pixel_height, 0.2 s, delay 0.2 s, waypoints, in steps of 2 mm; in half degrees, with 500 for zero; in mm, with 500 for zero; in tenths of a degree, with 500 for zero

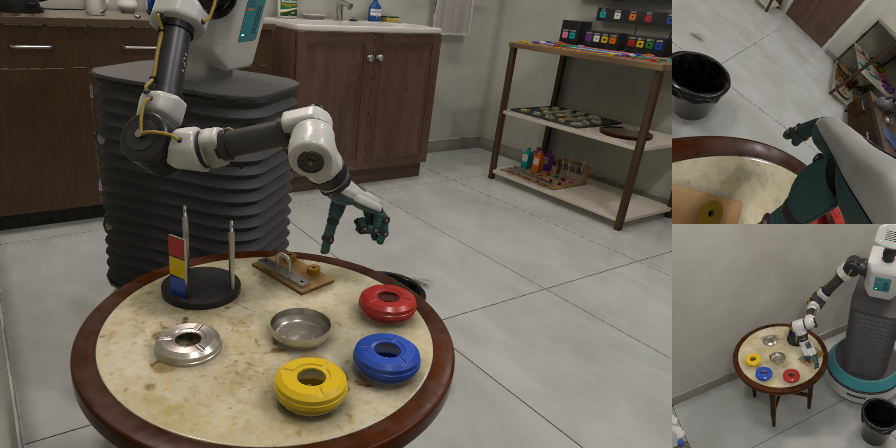R 59 442 996, 1 100 1, 84 -2 54, 96, tips 15 -12 123, 23 106 124, 6 106 125, -10 40 66, -21 39 59. Base. Camera 1030, 2 38 93, 100 -6 0

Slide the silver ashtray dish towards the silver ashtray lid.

R340255290500500500500t500500500i500500500m500500500r500500499l500500499 B500500500
